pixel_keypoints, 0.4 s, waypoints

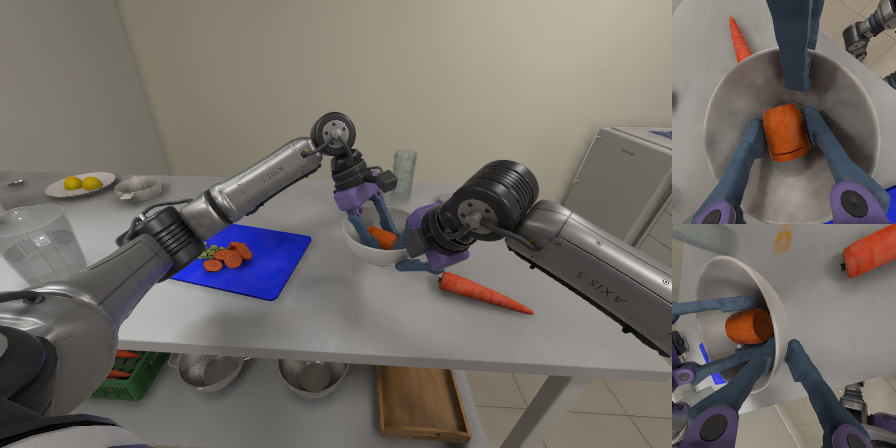R 114 59 501, -27 40 87, 37 88 -30, 4. L 87 30 550, 45 85 29, -57 52 -63, 46. Camera 1329, 0 -84 -54

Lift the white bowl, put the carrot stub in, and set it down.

R606511498563543498567557501 L518438500534541492555506508
